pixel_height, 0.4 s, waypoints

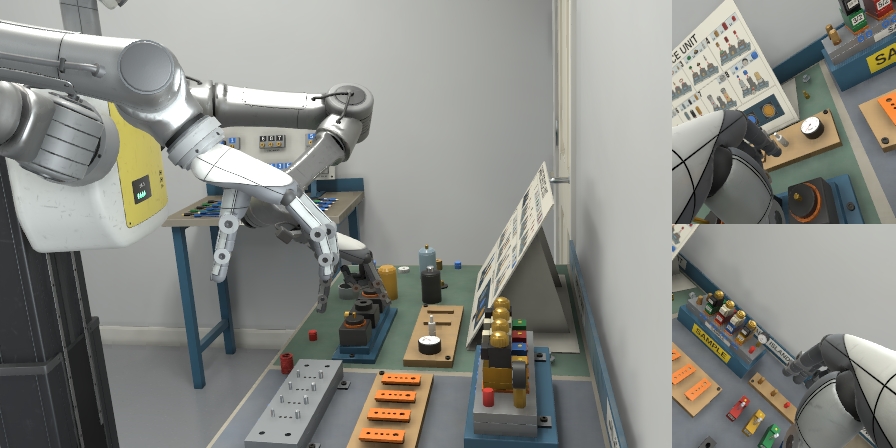R -90 229 760, 0 100 0, 100 0 -8, 104, tips 9 -10 133, 25 112 135, 7 113 135, -11 113 131. L -4 439 1192, 4 100 2, -100 4 -6, 70, tips 9 7 134, 17 -110 135, 6 -47 87, -11 -44 71. Base. Camera 535, -2 24 97, 100 8 0

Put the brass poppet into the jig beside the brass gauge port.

R271265306 L353301098500501500502t500500500i499499500m500500494r500500500 B500500500
